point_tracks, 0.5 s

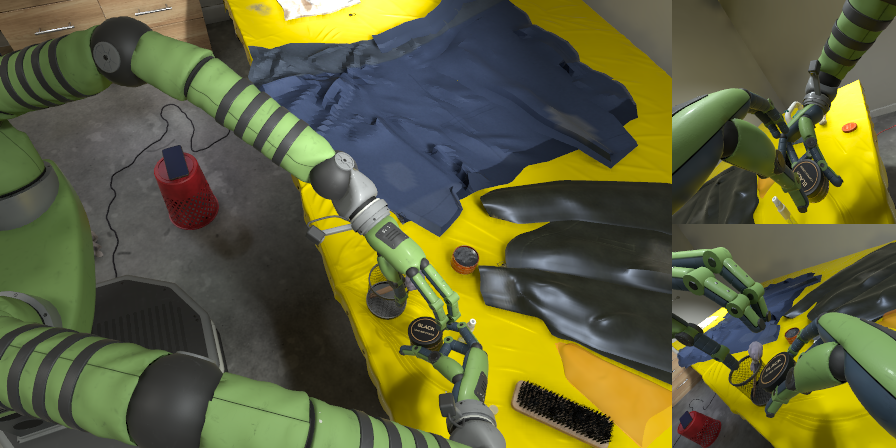R 142 194 786, -51 -23 83, 77 -55 33, 32, tips 13 11 147, 14 79 144, 7 37 67. L 132 134 742, 38 82 43, -56 -17 81, 84, tips 15 9 143, 23 -90 144, 7 -91 144. Camera 889, -1 -56 -83
0: (474.7, 374.8, 0.687)
1: (409.0, 349.3, 0.778)
2: (431.4, 329.6, 0.795)
3: (0.013, 0.011, 0.147)
4: (0.014, 0.079, 0.144)
5: (0.007, 0.037, 0.067)
10: (394.1, 247.8, 0.690)
11: (396.7, 298.5, 0.784)
12: (443.7, 319.5, 0.700)
13: (0.015, 0.009, 0.143)
14: (0.023, -0.090, 0.144)
15: (0.007, -0.091, 0.144)

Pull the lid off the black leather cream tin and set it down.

0: (474.7, 374.7, 0.687)
1: (412.3, 346.2, 0.780)
2: (428.2, 332.3, 0.792)
3: (0.014, 0.043, 0.147)
4: (0.018, 0.038, 0.130)
5: (0.007, 0.036, 0.066)
10: (395.6, 257.4, 0.710)
11: (398.5, 307.6, 0.801)
12: (443.0, 327.6, 0.718)
13: (0.015, 0.007, 0.144)
14: (0.023, -0.088, 0.144)
15: (0.007, -0.089, 0.144)
